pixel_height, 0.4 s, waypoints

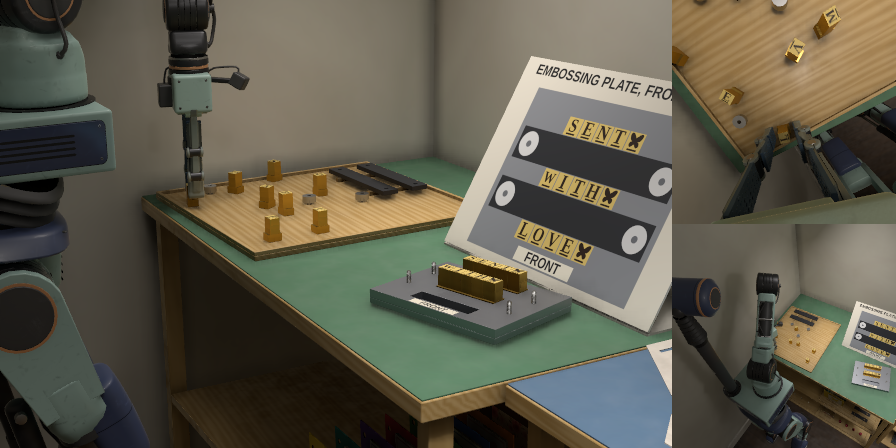R -240 451 1786, 0 100 -1, 23 -1 -97, 32. Base. Camera 498, 0 28 96, 100 2 0

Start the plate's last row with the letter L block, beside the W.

R193181048500500500468 B500500500
